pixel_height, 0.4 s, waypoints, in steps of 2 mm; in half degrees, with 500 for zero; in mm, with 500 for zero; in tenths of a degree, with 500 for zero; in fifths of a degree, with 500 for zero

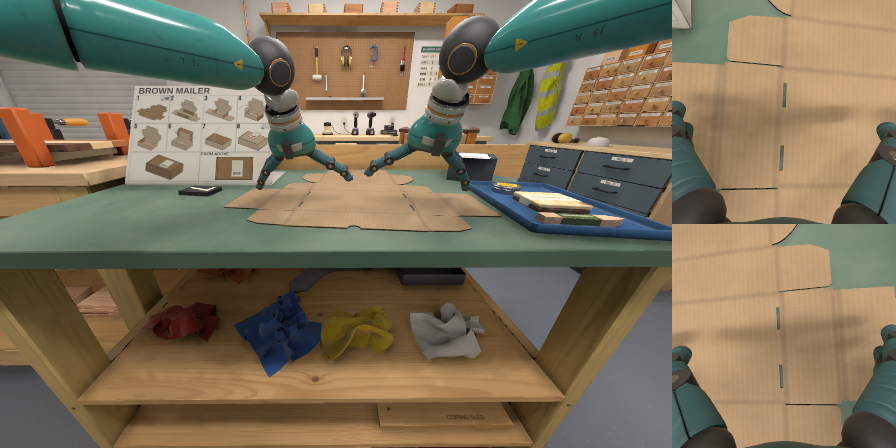R 173 115 483, -2 87 50, 99 8 -10, 126, tips 0 -102 126, 12 100 130, -12 100 130. L -73 127 511, 11 87 48, 99 -7 -9, 126, tips 0 102 125, 12 -101 129, -12 -101 129. Base. Head 0 24. Camera 1010, 0 41 91, 100 0 0

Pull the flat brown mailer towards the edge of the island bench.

R411196430501500500500t500500500i500501499m500501499 L304193430500500500500t500501500i500499499m500499499 B501500500 E500499
